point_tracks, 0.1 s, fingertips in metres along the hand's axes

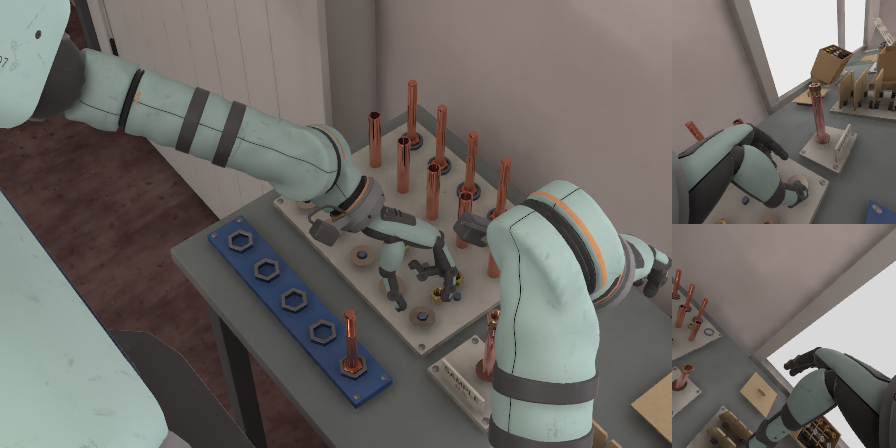R 222 72 868, 4 63 78, 80 -49 36, 81, tips 13 -10 103, 18 89 104, 3 90 105. L 97 81 1156, 17 91 37, -98 19 -3, 24, tips 13 -14 105, 13 -64 105, 5 -37 63. Base. Camera 998, -4 -63 -78
0: (625.9, 218.7, 0.775)
1: (557.4, 342.0, 0.850)
2: (642.5, 279.1, 0.886)
3 thumb: (0.013, -0.010, 0.103)
4 index: (0.018, 0.089, 0.104)
5 middle: (0.003, 0.090, 0.105)
10: (406.7, 196.1, 1.112)
11: (402.9, 299.9, 1.155)
12: (441.5, 292.1, 1.156)
13 thumb: (0.013, -0.014, 0.105)
14 index: (0.013, -0.064, 0.105)
15 middle: (0.005, -0.037, 0.063)
base: (0.000, 0.000, 0.000)

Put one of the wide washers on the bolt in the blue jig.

0: (625.5, 219.0, 0.774)
1: (557.0, 342.2, 0.850)
2: (642.2, 279.2, 0.885)
10: (407.6, 202.2, 1.122)
11: (403.2, 304.9, 1.165)
12: (441.7, 297.5, 1.166)
14 index: (0.013, -0.065, 0.105)
